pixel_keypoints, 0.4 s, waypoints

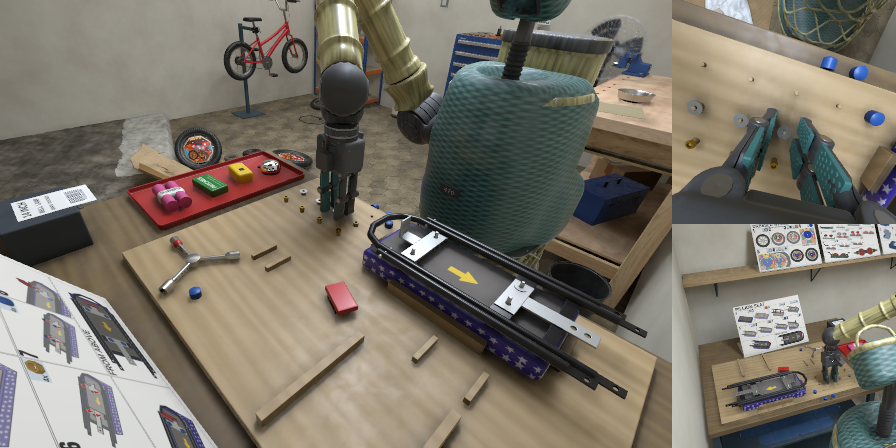R 3 -40 730, -5 82 56, 69 43 -58, 28. Camera 415, 5 -83 -56

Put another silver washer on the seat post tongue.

R503389501495466494505475508
